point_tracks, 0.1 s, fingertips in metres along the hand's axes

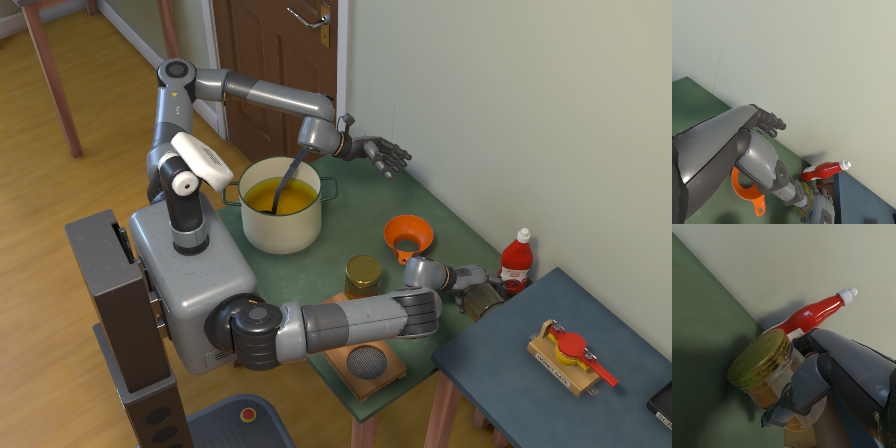R 358 183 1966, 41 69 60, 84 -54 6, 89, tips 15 -5 124, 29 103 124, 6 97 126, -17 99 121. L 148 -138 1904, 77 63 -3, -38 41 -83, 96, tips 17 9 123, 29 -104 124, 6 -102 125, -18 -102 122. Base. Camera 1644, 1 -66 -75
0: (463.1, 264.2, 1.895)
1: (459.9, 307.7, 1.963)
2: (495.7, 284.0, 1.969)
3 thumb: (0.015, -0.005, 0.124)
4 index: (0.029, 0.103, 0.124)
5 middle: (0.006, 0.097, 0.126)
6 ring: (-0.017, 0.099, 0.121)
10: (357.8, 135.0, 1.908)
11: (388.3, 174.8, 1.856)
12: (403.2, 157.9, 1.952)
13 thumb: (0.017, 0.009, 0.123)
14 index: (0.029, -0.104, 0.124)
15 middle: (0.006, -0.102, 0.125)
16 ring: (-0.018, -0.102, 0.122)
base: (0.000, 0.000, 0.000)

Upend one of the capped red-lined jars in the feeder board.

0: (460.8, 257.1, 1.877)
1: (460.4, 299.6, 1.946)
2: (491.5, 278.9, 1.951)
3 thumb: (0.020, 0.035, 0.125)
4 index: (0.027, 0.076, 0.128)
5 middle: (0.006, 0.088, 0.126)
6 ring: (-0.018, 0.099, 0.122)
10: (357.4, 135.0, 1.907)
11: (394.0, 167.2, 1.846)
12: (397.1, 165.0, 1.960)
13 thumb: (0.017, 0.012, 0.122)
14 index: (0.029, -0.106, 0.123)
15 middle: (0.006, -0.106, 0.125)
16 ring: (-0.018, -0.107, 0.121)
